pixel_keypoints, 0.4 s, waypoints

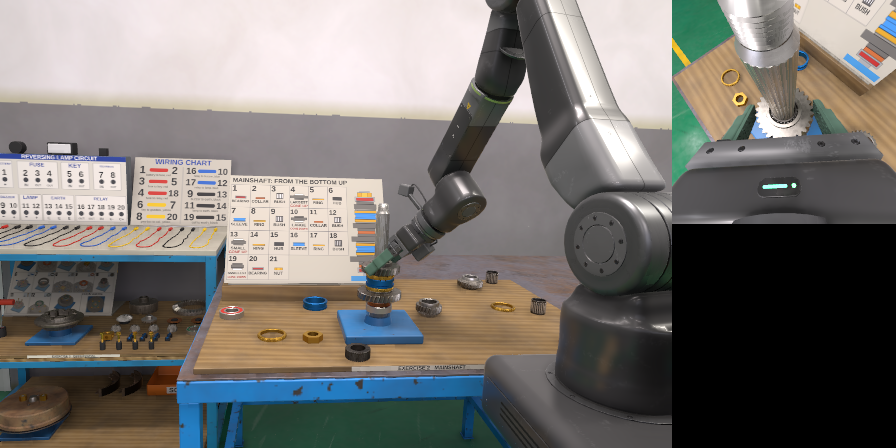R 96 87 1034, -64 61 47, 52 -12 85, 81. Base. Camera 403, 3 -99 -16

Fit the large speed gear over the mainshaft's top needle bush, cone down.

R584510500531567494555553505 B500500500
